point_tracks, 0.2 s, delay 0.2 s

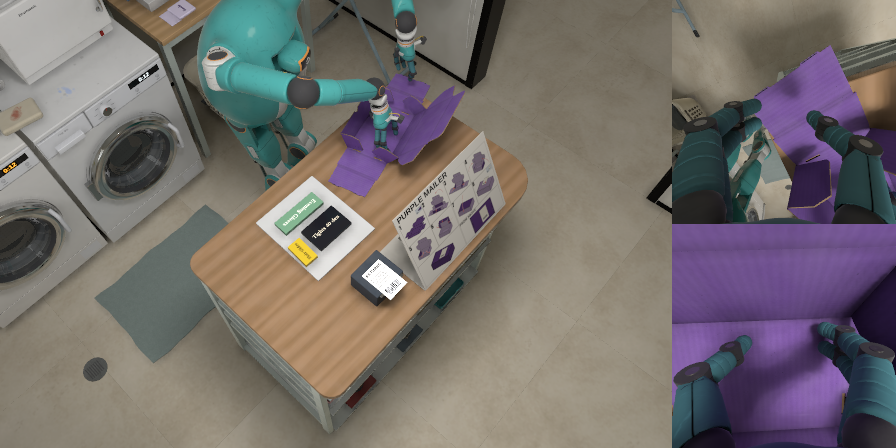R 192 -295 2070, 29 61 73, -46 76 -45, 73, tips 0 -45 144, 12 44 147, -12 46 146. L 258 -564 2169, 10 48 87, 42 77 -47, 50, tips 0 34 145, 12 -32 146, -12 -33 146. Base. Camera 2575, -4 -48 -87
0: (381.3, 114.2, 1.982)
1: (394.8, 130.6, 2.092)
2: (383.8, 149.0, 2.049)
3: (0.000, -0.045, 0.144)
4: (0.012, 0.044, 0.147)
5: (-0.012, 0.046, 0.146)
10: (404.8, 46.5, 2.064)
11: (409.2, 76.8, 2.152)
12: (400.2, 64.5, 2.186)
13: (0.000, 0.034, 0.145)
14: (0.012, -0.032, 0.146)
15: (-0.012, -0.033, 0.146)
base: (0.000, 0.000, 0.000)

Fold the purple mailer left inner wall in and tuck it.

0: (381.1, 116.4, 1.993)
1: (394.1, 133.0, 2.102)
2: (383.1, 151.2, 2.058)
3: (0.000, -0.045, 0.146)
5: (-0.012, 0.045, 0.146)
10: (413.4, 35.5, 2.084)
11: (412.0, 65.2, 2.180)
12: (396.7, 55.3, 2.193)
14: (0.012, -0.033, 0.146)
